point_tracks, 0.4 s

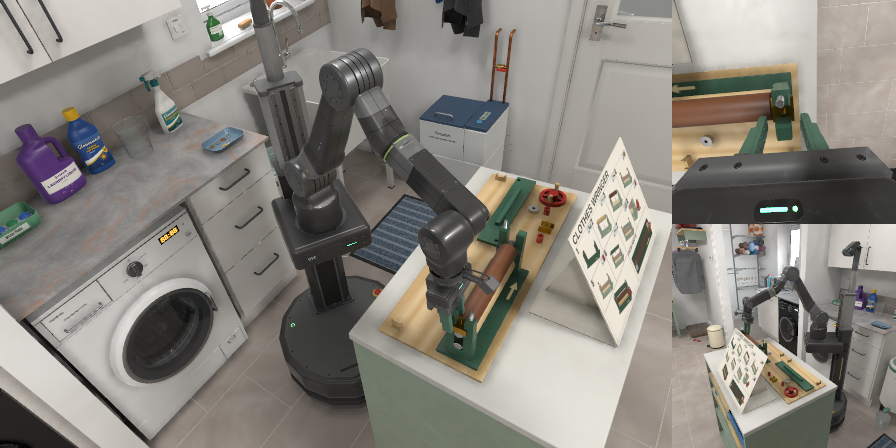R 248 197 933, 24 77 59, -59 60 -54, 45. Base. Camera 937, -15 -74 -66
0: (447.7, 276.6, 0.862)
1: (459.2, 305.5, 0.951)
2: (445.6, 327.4, 0.915)
base: (0.000, 0.000, 0.000)

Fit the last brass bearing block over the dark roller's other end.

0: (448.1, 268.4, 0.847)
1: (459.8, 298.4, 0.936)
2: (445.9, 320.6, 0.900)
